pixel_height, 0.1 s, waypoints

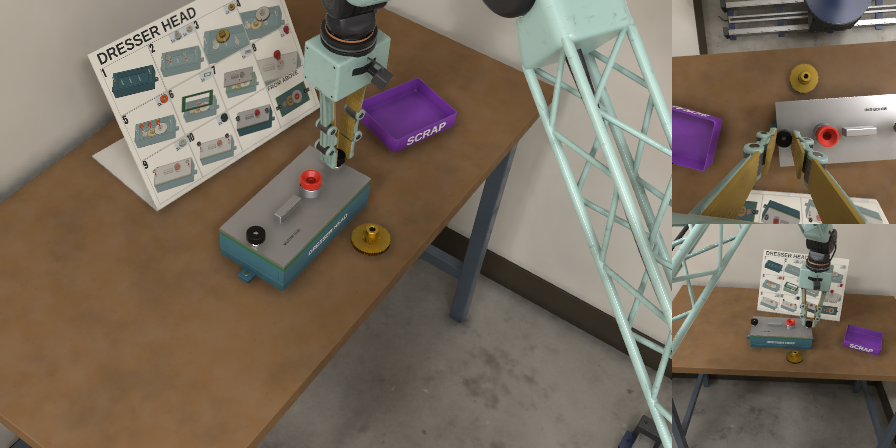R 83 1139 1202, 0 100 0, -73 0 -69, 28. Camera 1249, 5 74 67, 100 -7 0

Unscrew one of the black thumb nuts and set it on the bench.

R337148109500444500489
